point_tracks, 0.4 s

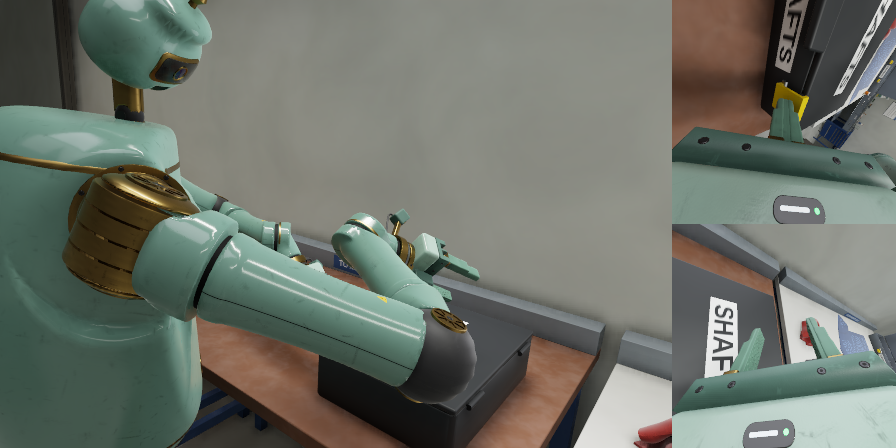R 215 107 809, 85 38 37, 53 -62 -58, 60. L -19 206 892, 50 82 -26, 58 -54 -61, 0. Base. Camera 509, 4 -97 -24
0: (403.0, 260.0, 0.764)
1: (441.8, 295.4, 0.832)
2: (472.8, 270.9, 0.786)
10: (295.7, 276.2, 0.923)
11: (328.0, 326.8, 0.886)
12: (322.2, 330.9, 0.898)
base: (0.000, 0.000, 0.000)

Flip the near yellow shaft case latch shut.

0: (402.9, 256.9, 0.761)
1: (438.7, 295.1, 0.834)
2: (476.5, 265.0, 0.777)
10: (291.5, 273.7, 0.930)
11: (323.5, 323.7, 0.893)
12: (317.7, 328.0, 0.905)
